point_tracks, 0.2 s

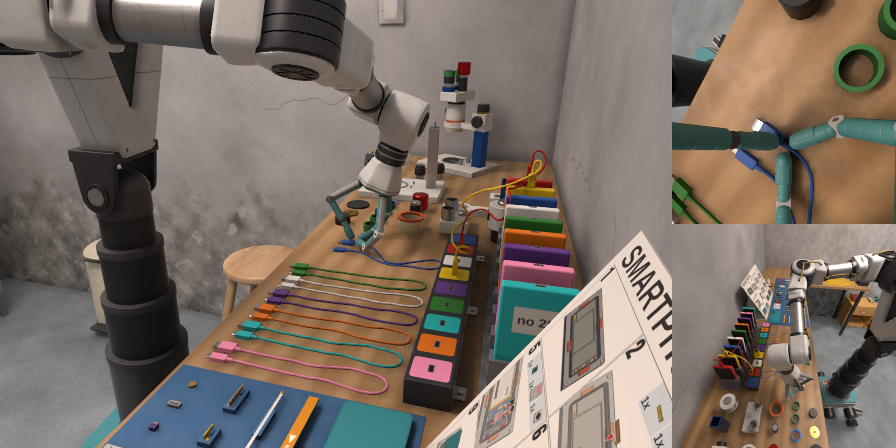R 35 53 1036, -32 85 41, 92 39 -9, 12, tips 0 -12 167, 11 6 168, -11 6 167. Base. Camera 409, -1 -93 -36
0: (372.2, 197.8, 0.987)
1: (344.8, 245.6, 1.037)
2: (359.0, 251.7, 1.034)
3: (0.000, -0.012, 0.167)
4: (0.011, 0.006, 0.168)
5: (-0.011, 0.006, 0.167)
base: (0.000, 0.000, 0.000)

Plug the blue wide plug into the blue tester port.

0: (370.5, 200.0, 0.989)
1: (343.2, 247.5, 1.040)
2: (357.4, 253.6, 1.037)
3: (0.000, -0.012, 0.168)
4: (0.011, 0.007, 0.168)
5: (-0.011, 0.006, 0.168)
